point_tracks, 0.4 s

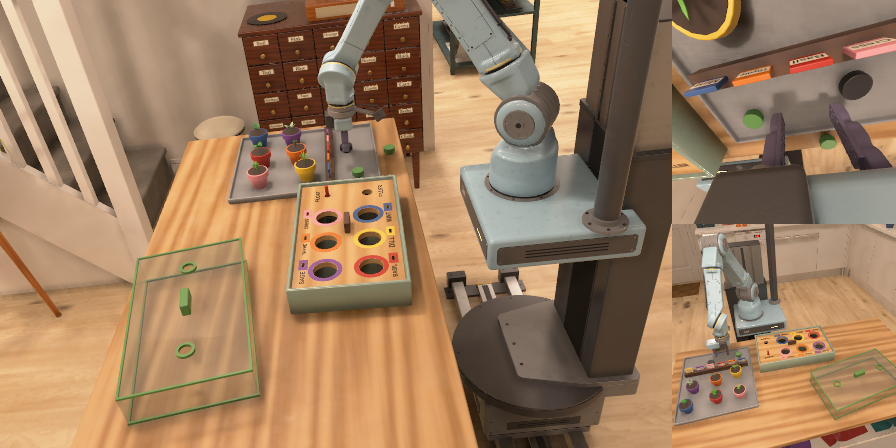R 24 -197 1491, 10 82 57, -2 -57 82, 46. Base. Camera 760, -11 -81 -57
0: (340.2, 100.6, 1.423)
1: (345.1, 151.1, 1.464)
2: (344.2, 139.1, 1.518)
base: (0.000, 0.000, 0.000)

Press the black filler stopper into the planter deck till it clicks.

0: (340.7, 94.7, 1.485)
1: (345.7, 143.3, 1.527)
2: (344.9, 132.0, 1.581)
